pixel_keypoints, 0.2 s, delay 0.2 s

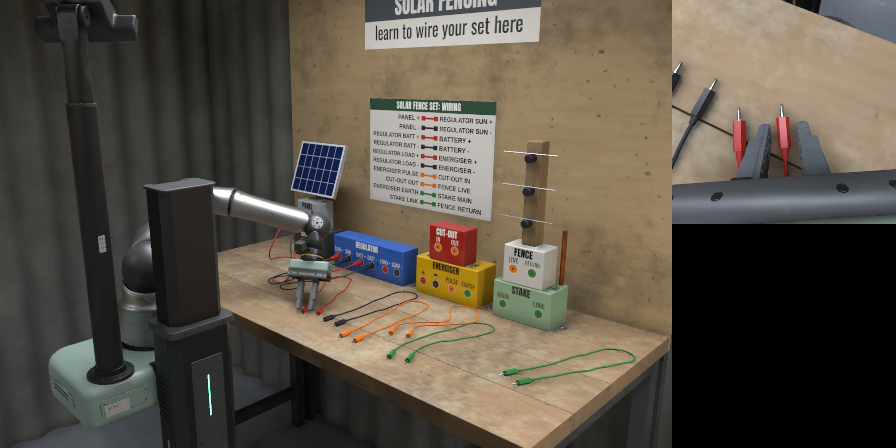R -84 219 1673, -14 96 -26, -95 -6 29, 25. Base. Camera 630, -1 -97 -24

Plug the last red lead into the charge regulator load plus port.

R475555500472621502465620498 B500500500
